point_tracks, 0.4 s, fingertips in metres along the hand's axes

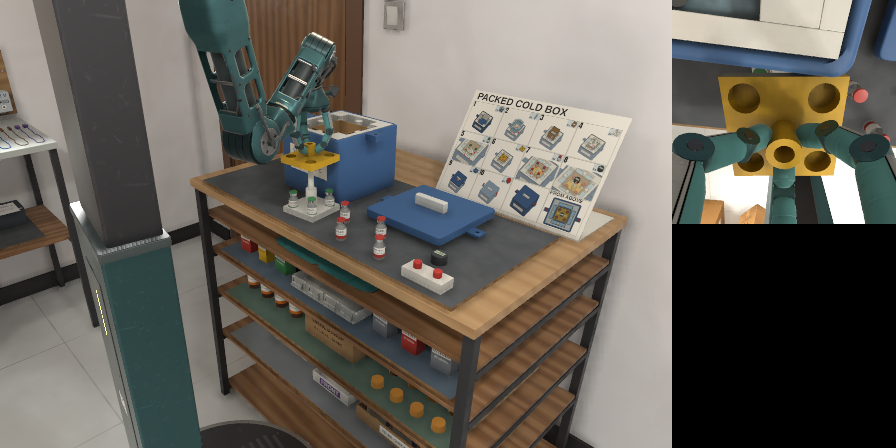R -65 -189 1295, -1 90 43, 33 41 -85, 22, tips 0 -19 152, 17 10 152, -16 9 153. Base. Camera 1438, 0 -90 -44
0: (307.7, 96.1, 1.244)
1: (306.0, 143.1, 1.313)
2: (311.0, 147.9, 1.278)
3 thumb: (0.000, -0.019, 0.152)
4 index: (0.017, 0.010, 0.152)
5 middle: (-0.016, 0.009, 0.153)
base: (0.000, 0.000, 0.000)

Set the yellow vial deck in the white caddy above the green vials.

0: (307.6, 98.5, 1.246)
1: (306.9, 146.2, 1.309)
2: (310.0, 149.3, 1.287)
3 thumb: (0.000, -0.011, 0.149)
4 index: (0.006, 0.004, 0.147)
5 middle: (-0.004, 0.002, 0.147)
